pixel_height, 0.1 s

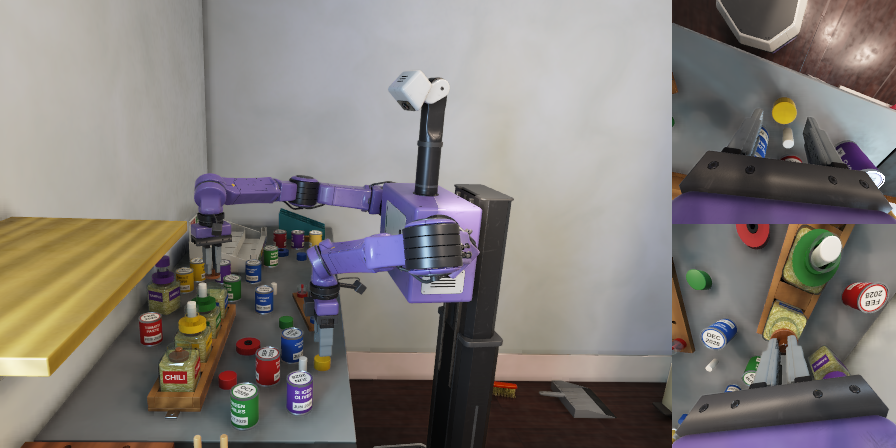R -315 463 1222, 0 100 0, -83 0 -56, 13. L -10 566 1021, 0 100 0, 20 0 -98, 57. Base. Camera 627, 1 26 97, 100 -4 0

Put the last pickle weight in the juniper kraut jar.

R211269157500500500496 L322345054500500500500
